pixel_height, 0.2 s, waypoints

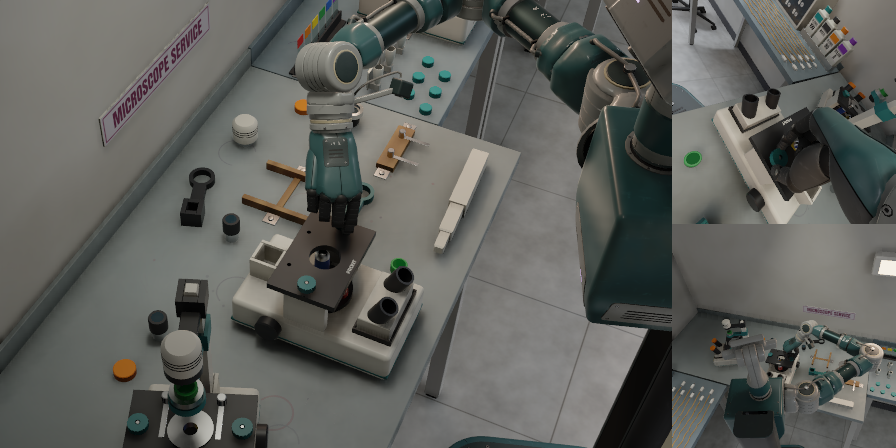R 60 1034 962, 1 100 -1, 12 -1 -99, 9, tips 13 30 125, 18 62 125, 7 45 69, -10 42 62, -21 40 56. Base. Camera 1186, 4 73 68, 100 -5 0

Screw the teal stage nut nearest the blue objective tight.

R342218152500500500491t507511497i499491496r500500500l500500500 B500500500
